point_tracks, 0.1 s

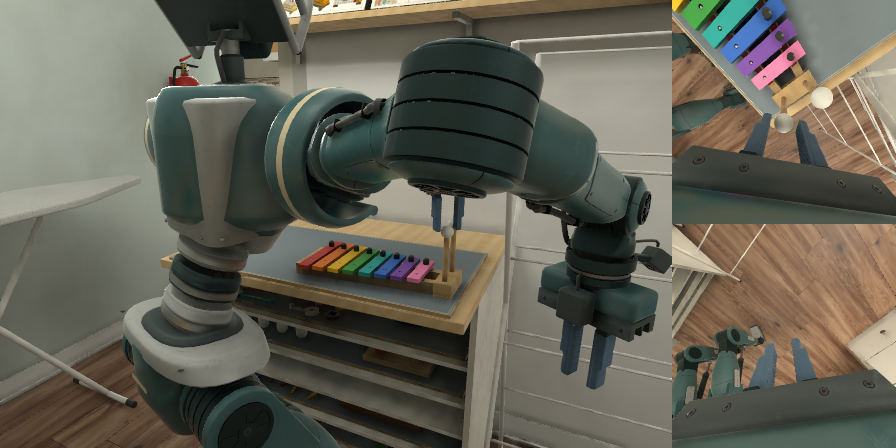R 298 176 554, 2 96 29, 49 24 -84, 23. L 236 1 975, 2 96 28, 98 -8 19, 36. Base. Camera 460, -2 -96 -29
0: (596.0, 277.3, 0.520)
1: (565.5, 360.3, 0.572)
2: (598.9, 378.2, 0.537)
10: (448.7, 167.5, 0.941)
11: (458.2, 222.4, 0.981)
12: (433.8, 224.6, 0.970)
base: (0.000, 0.000, 0.000)

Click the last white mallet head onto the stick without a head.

0: (595.6, 277.4, 0.520)
1: (565.2, 360.3, 0.573)
2: (598.6, 378.3, 0.537)
10: (444.3, 157.3, 0.938)
11: (454.1, 212.8, 0.978)
12: (429.6, 214.8, 0.967)
